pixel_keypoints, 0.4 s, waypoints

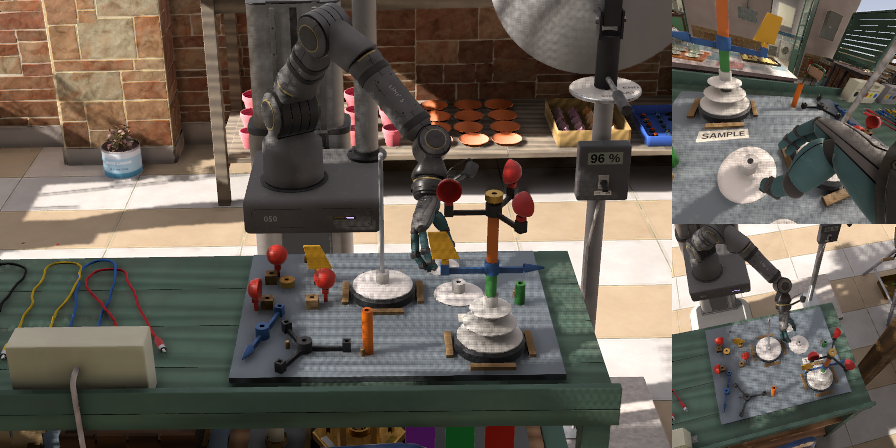R 189 62 2012, 40 91 9, -67 36 -65, 44, tips 13 11 105, 18 68 106, 3 68 105. Base. Camera 1891, -3 -89 -45

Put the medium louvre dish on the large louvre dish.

R582468497620548497596570495t500500500i500500500m500500500 B500500500
